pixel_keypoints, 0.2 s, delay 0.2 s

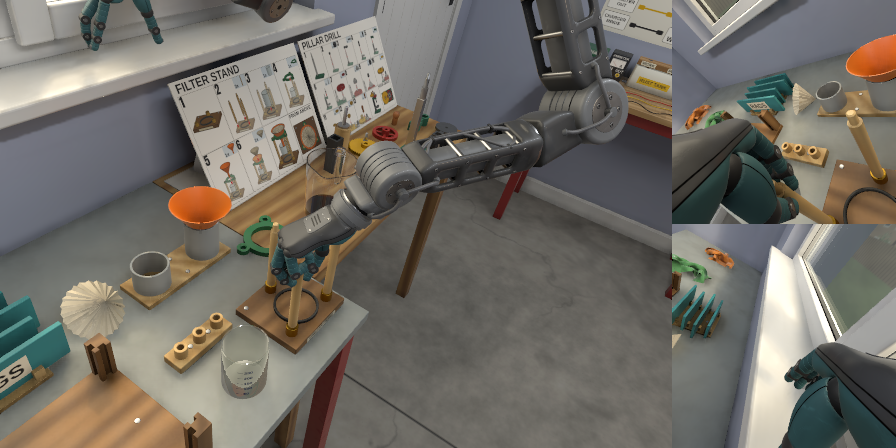R -391 -343 900, -14 77 62, -80 28 -53, 96, tips 15 -12 123, 21 106 124, 4 106 125, -13 107 122. L -59 80 766, -14 78 61, 96 -6 29, 7, tips 15 -35 124, 24 -56 125, 6 -59 125, -10 -43 55. Base. Camera 1489, 14 -77 -62

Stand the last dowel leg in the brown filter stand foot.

R282130500 L470488504468576502456578505t500498500i500501500m500501500r500500500
